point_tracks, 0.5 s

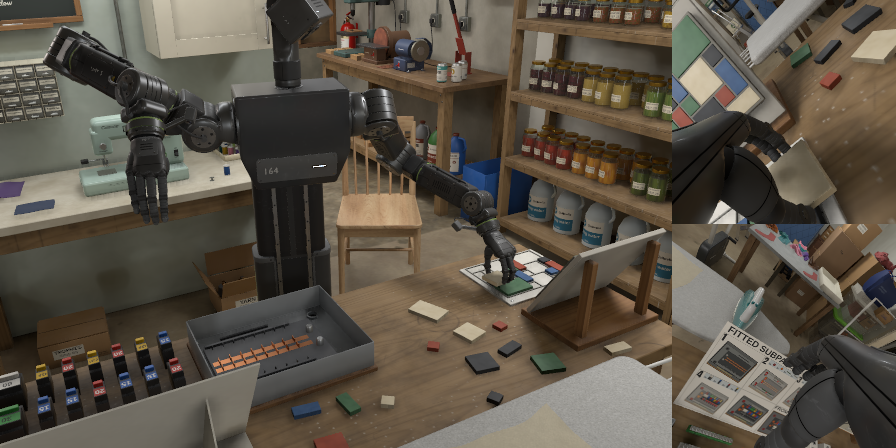R -296 -31 1019, 3 91 41, 22 39 -89, 81, tips 13 -10 103, 18 89 104, 3 90 105, -11 90 102, -24 88 86. L 430 137 1591, 6 94 34, -49 -27 83, 52, tips 13 -6 105, 19 -71 106, 5 -71 105, -9 -35 48, -18 -34 43. Base. Camera 837, -3 -91 -41
0: (150.5, 136.5, 0.971)
1: (162.8, 194.6, 1.064)
2: (160.2, 216.1, 0.974)
3: (0.013, -0.010, 0.103)
4: (0.018, 0.089, 0.104)
5: (0.003, 0.090, 0.105)
6: (-0.011, 0.090, 0.102)
7: (-0.024, 0.088, 0.086)
10: (497.8, 232.5, 1.550)
11: (487.0, 270.0, 1.621)
12: (506.2, 279.2, 1.561)
13: (0.013, -0.006, 0.105)
14: (0.019, -0.071, 0.106)
15: (0.005, -0.071, 0.105)
16: (-0.009, -0.035, 0.048)
17: (-0.018, -0.034, 0.043)
base: (0.000, 0.000, 0.000)

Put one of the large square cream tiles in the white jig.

0: (150.3, 136.8, 0.970)
1: (162.6, 194.8, 1.064)
2: (160.1, 216.4, 0.974)
10: (502.3, 225.0, 1.618)
11: (495.5, 263.1, 1.679)
12: (509.7, 269.3, 1.629)
13: (0.013, -0.020, 0.104)
14: (0.019, -0.064, 0.106)
15: (0.005, -0.063, 0.104)
16: (-0.009, -0.036, 0.047)
17: (-0.018, -0.035, 0.042)
